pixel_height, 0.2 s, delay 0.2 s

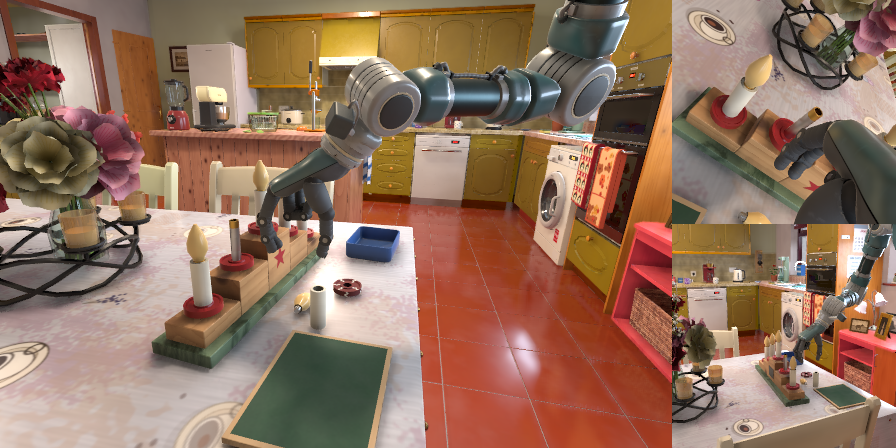R -51 175 460, 0 100 -1, -95 0 32, 56, tips 14 11 124, 24 82 125, 6 82 126, -10 40 66, -21 40 59. Base. Camera 297, 1 30 95, 100 -2 0

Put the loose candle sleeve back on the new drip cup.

R317271086500500500501t500501500i500500500m500501500r500500500l499500500 B500500500
